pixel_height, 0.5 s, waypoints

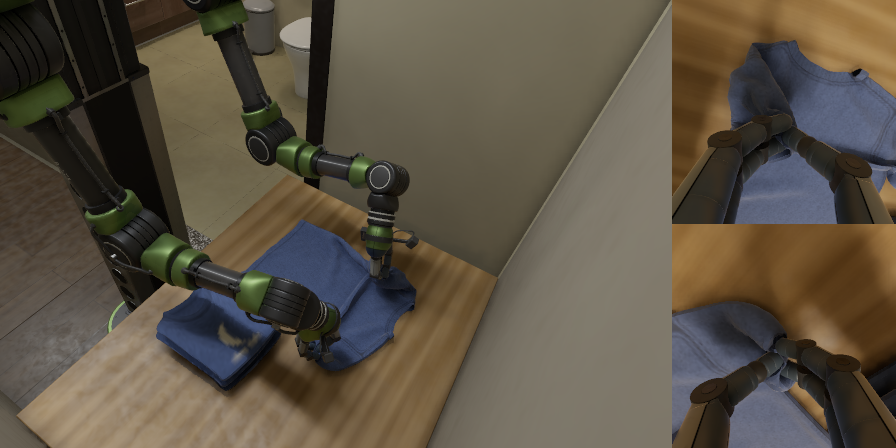R 34 876 435, -1 100 0, -93 -1 -36, 0, tips 0 -9 144, 12 1 145, -12 1 146. L 180 816 610, 17 98 -10, -36 -3 -93, 0, tips 0 6 144, 12 -2 146, -12 -3 147. Base. Camera 903, 7 73 68, 100 -9 0

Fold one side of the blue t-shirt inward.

R314349027500500500501t500530481i500477486m500474484 L369290049502516498500t500469478i500524485m500528483 B500500500
